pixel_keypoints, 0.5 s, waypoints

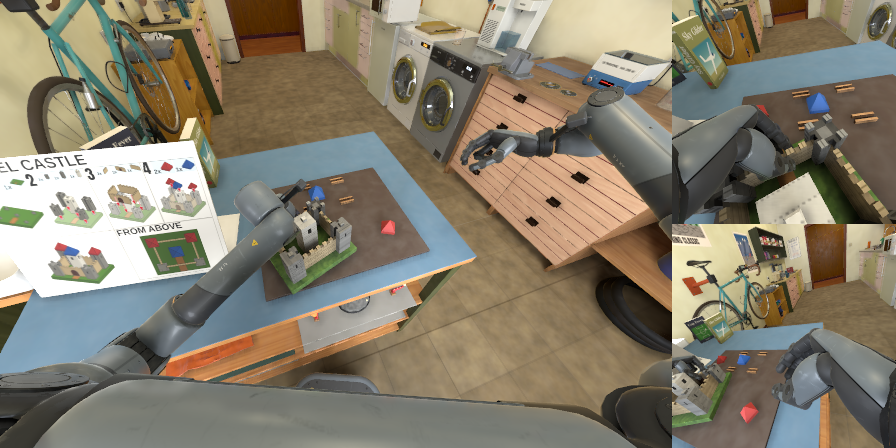R 351 -162 584, -75 56 34, -30 -75 59, 16, tips 17 30 123, 25 63 124, 6 63 125, -13 40 67. L -114 -16 661, 43 48 76, 54 54 -65, 6, tips 17 -33 125, 24 -55 125, 6 -55 125, -13 -42 59. Base. Head 3 52. Camera 591, 0 -62 -78

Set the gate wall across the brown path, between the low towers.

R679358500638413496627399504t500500500i500501500m500500500r500501500 L434455499463496493458485506t500506499i501492500m500492500r500501502 B500500500
